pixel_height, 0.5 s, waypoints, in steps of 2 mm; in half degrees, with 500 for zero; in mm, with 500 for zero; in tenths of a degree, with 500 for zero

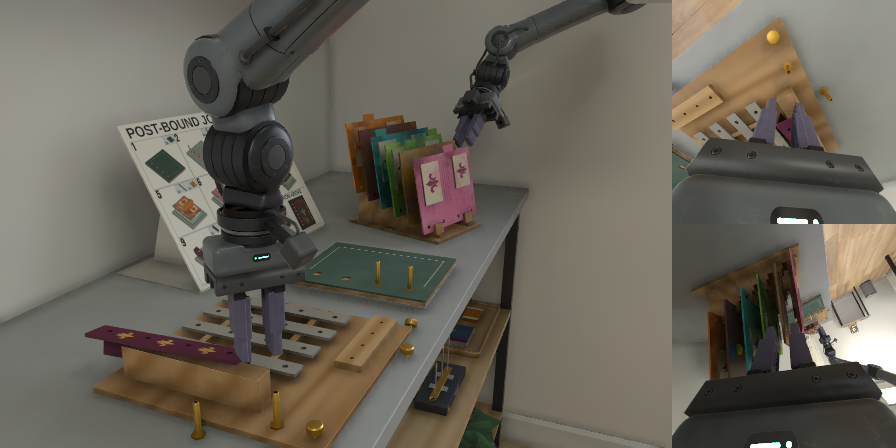R 291 223 1375, -42 63 -65, 71 -21 -67, 19. L -86 316 589, 0 100 0, -90 0 -44, 24. Base. Camera 1220, 0 29 96, 100 1 0

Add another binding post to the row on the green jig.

R463138499500500500500 L271374443500497500500
